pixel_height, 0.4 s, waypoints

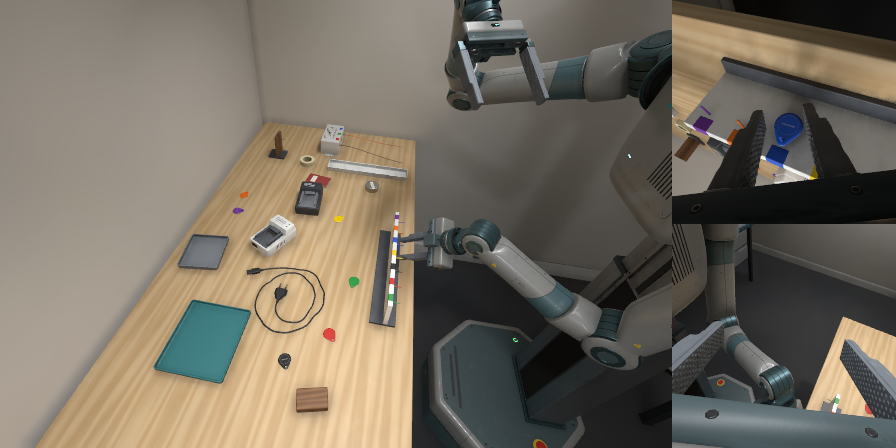R 347 259 621, 18 51 -84, -98 3 -19, 128. L 232 735 647, -51 72 48, -11 49 -86, 42. Base. Camera 802, 3 70 71, 100 -4 0

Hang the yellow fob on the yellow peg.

R502102533500500500460 L406248071 B500500500
